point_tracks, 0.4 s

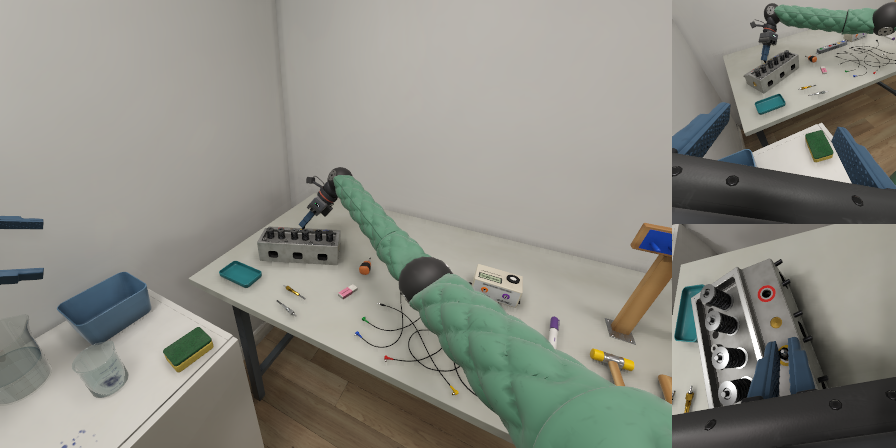R -117 -3 1082, -64 70 34, 22 -25 94, 11. L -534 42 528, 69 3 72, 51 69 -51, 110. Camera 636, 1 -86 -51
0: (323.3, 198.1, 1.041)
1: (301.3, 223.2, 1.067)
2: (304.0, 221.0, 1.096)
10: (-82.2, 249.0, 0.442)
11: (32.6, 275.3, 0.495)
12: (33.5, 221.3, 0.562)

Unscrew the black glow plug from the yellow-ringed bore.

0: (323.2, 198.2, 1.041)
1: (300.5, 223.7, 1.060)
2: (304.7, 220.6, 1.103)
10: (-81.7, 248.8, 0.442)
11: (33.0, 275.1, 0.495)
12: (33.9, 221.1, 0.562)
